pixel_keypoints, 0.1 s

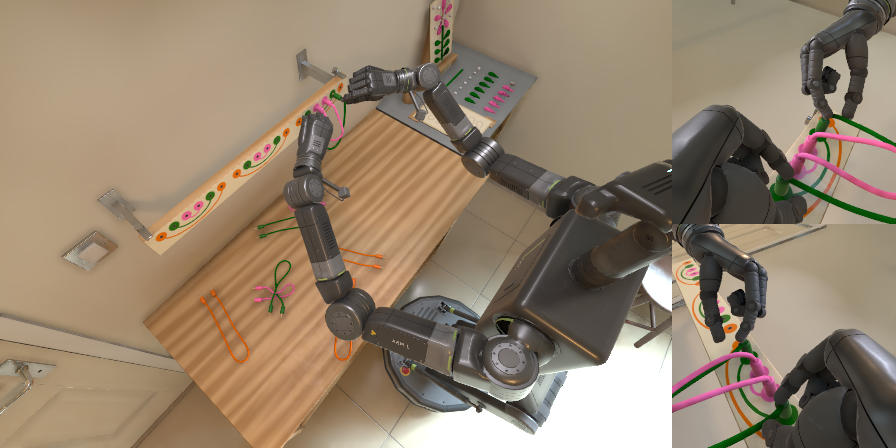R 32 -344 910, -87 19 45, -44 11 -89, 7, tips 15 30 124, 16 60 124, 7 43 74, -10 40 66, -21 39 59. L -51 -256 864, -19 -53 83, -43 80 42, 7, tips 15 -30 125, 16 -61 125, 6 -43 74, -10 -40 66, -22 -39 59. Base. Camera 1100, -2 -48 -88

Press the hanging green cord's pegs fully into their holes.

R548287507510313511504309503t500500500i498505501m500500500r500500500l500500499 L482374509473362510478344507t500500500i498495501m500500500r500500500l500500500 B500500500
